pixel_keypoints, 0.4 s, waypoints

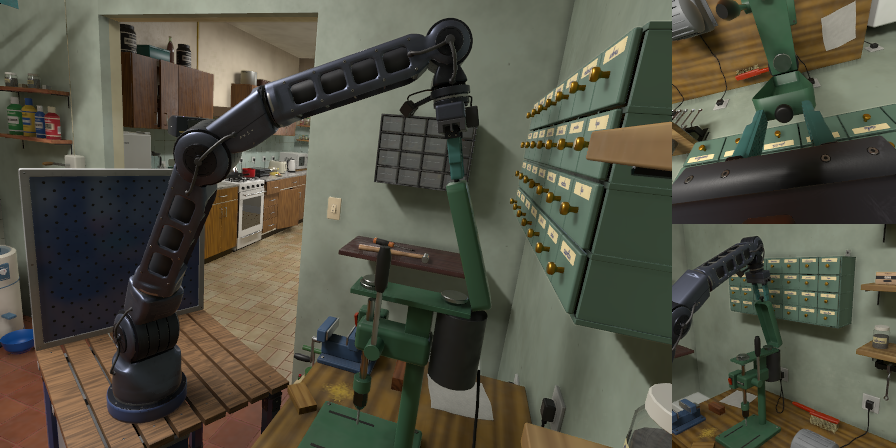R 228 -98 738, 14 98 14, 34 -18 92, 46. Camera 1601, 9 -97 -23

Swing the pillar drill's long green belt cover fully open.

R612313500617411499619409499
